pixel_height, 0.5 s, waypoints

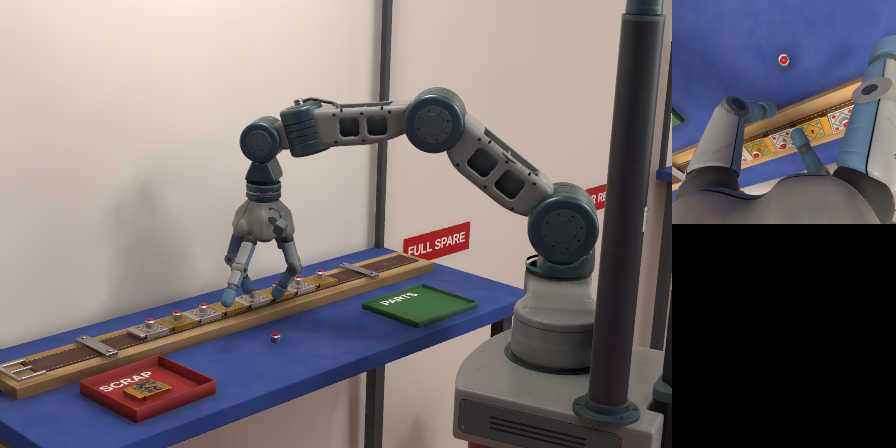R -113 630 1841, 0 100 1, -91 -1 42, 35, tips 0 -27 158, 123 0 139, 0 27 157, -123 0 139. Base. Camera 703, 1 27 96, 100 -2 0

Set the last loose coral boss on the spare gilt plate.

R274313050499511500501t500500500i501500500m500500500r500500499 B500500500
